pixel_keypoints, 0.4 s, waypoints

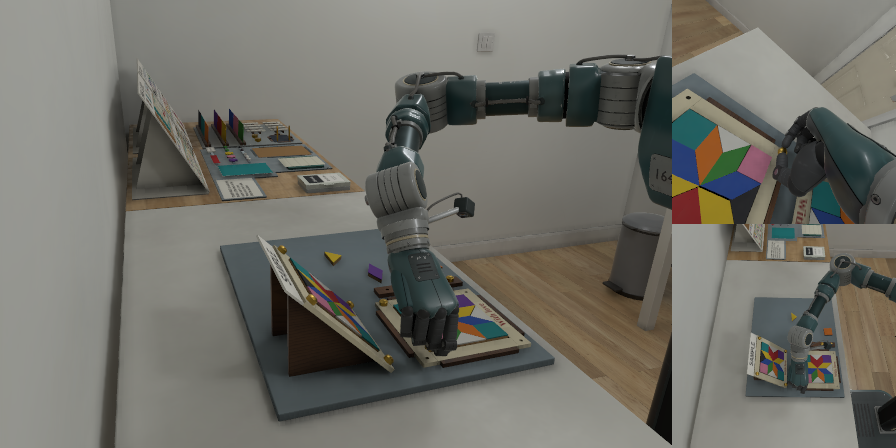R 128 171 760, -2 93 36, 32 35 -88, 3, tips 18 33 107, 18 57 109, 7 44 66, -10 42 59, -22 41 54. Base. Camera 1287, 2 -93 -37

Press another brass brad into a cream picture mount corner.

R600569499589682496596693501t500502499i501495497m500499501r500499500l500500500 B500500500
